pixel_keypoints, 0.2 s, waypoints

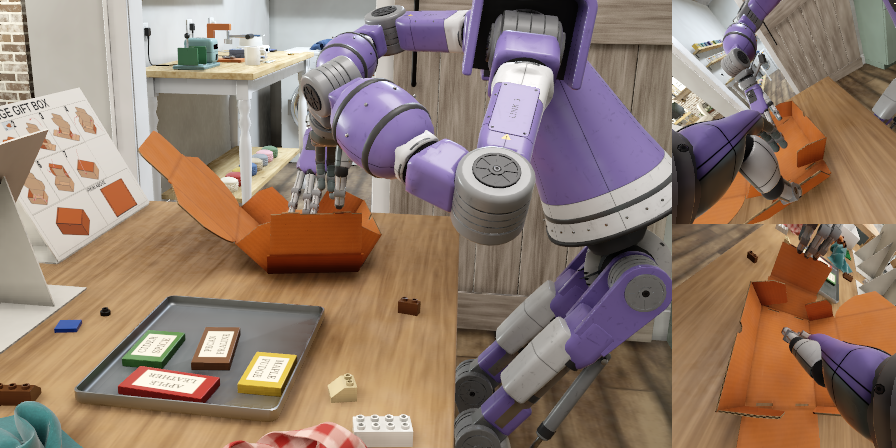R -20 -51 1531, 10 83 54, -33 54 -77, 24, tips 56 104 74, 27 143 97, 12 142 113, -17 145 98. L 4 -52 1250, -1 93 37, 3 37 -93, 58, tips 15 -10 124, 21 -81 126, 4 -84 126, -12 -84 122. Base. Camera 1248, 1 -96 -29

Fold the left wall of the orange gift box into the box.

R473360513486437506477452501t501500500i500499501m493510491r500499501 L521346508520463510518443504t500496500i500504500m500504500r500504500 B500500500
